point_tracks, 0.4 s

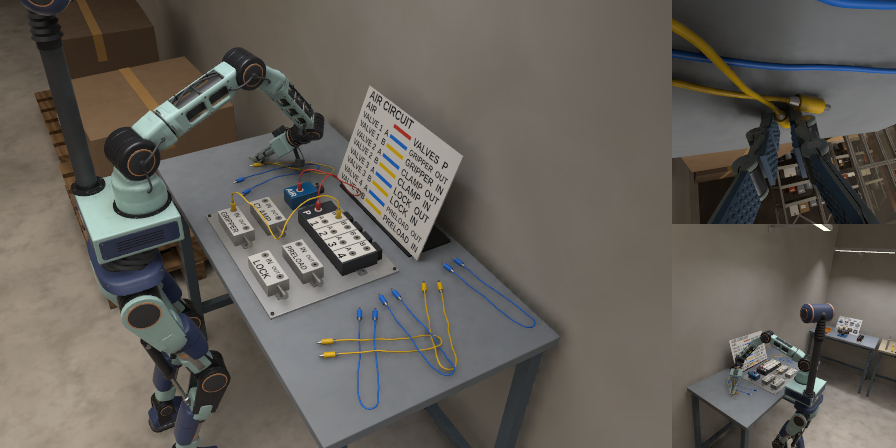R -258 -225 2173, -67 26 69, -50 52 -69, 13. Base. Camera 1161, 1 -79 -61
0: (280.2, 143.6, 2.090)
1: (261.0, 153.8, 2.184)
2: (255.3, 158.2, 2.162)
base: (0.000, 0.000, 0.000)

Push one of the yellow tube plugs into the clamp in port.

0: (279.7, 136.2, 2.069)
1: (259.2, 147.8, 2.159)
2: (255.7, 150.4, 2.145)
